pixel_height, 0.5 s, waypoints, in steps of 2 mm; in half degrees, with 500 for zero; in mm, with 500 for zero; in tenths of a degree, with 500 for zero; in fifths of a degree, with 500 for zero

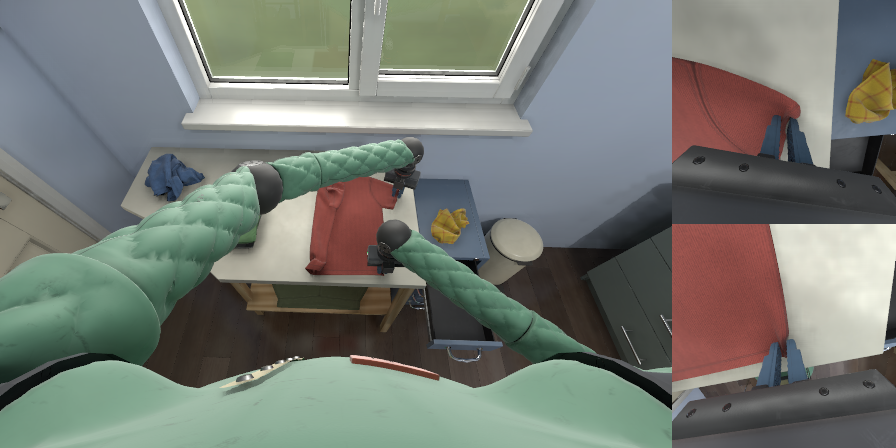R 144 844 364, 0 100 1, 100 0 -3, 10. L 223 844 664, 0 100 0, 93 0 -37, 11. Base. Head 0 57. Camera 1638, 0 85 53, 100 0 0

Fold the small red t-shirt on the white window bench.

R380269396500500500496 L394192396500500500490 B500500500 E500500
